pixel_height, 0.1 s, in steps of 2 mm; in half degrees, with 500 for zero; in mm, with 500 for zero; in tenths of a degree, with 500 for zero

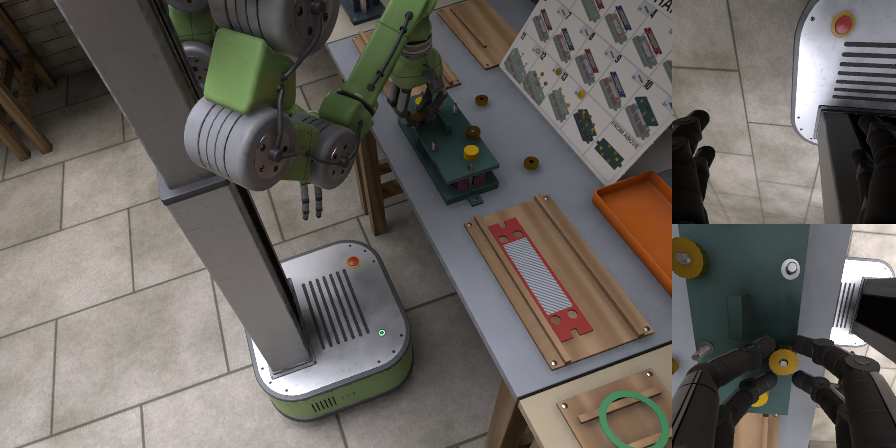R 56 710 807, 0 100 0, -92 0 -39, 13, tips 18 -15 147, 18 14 147, -18 15 147, -18 -14 147. L -251 1076 952, -27 96 5, 28 12 -95, 126, tips 18 74 147, 18 -74 147, -18 -74 147, -18 74 147. Base. Camera 1601, -12 78 61, 99 15 0

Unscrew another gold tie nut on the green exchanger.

R417113446500560500501t500500500i500500500m500500500r500500500 L304192263500500500500 B500500500
